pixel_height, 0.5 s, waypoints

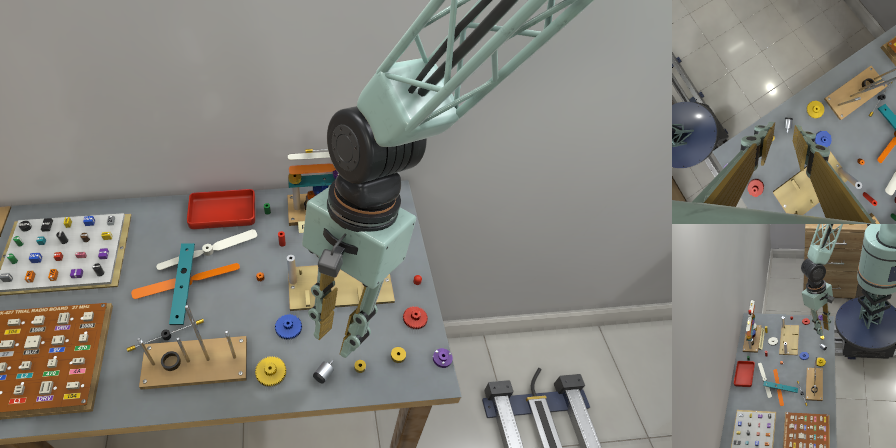R 6 745 396, -12 97 -20, -79 2 61, 38. Base. Camera 879, 0 78 63, 100 -1 0

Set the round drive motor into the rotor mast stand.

R329349065499497504500 B500500500
